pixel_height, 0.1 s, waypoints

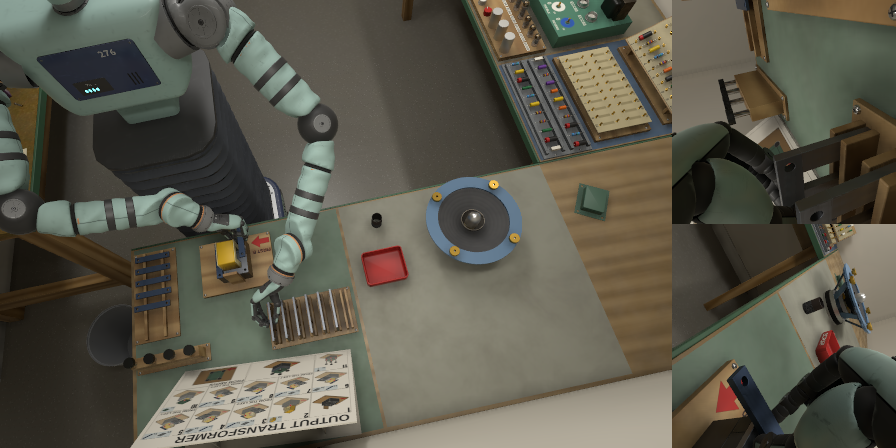R -320 1019 375, 10 95 -29, 98 -4 21, 5, tips 13 27 105, 13 52 106, 6 38 54. L -228 1035 164, 16 61 -77, 98 1 20, 6, tips 13 -30 105, 18 -48 105, 4 -49 105. Base. Camera 1097, -6 93 37, 100 7 0

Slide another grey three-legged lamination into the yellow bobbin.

R239238079500500500501t500498500i500500500m500500501 L270320061501501500495t500496500i500503500m500503500 B500500500
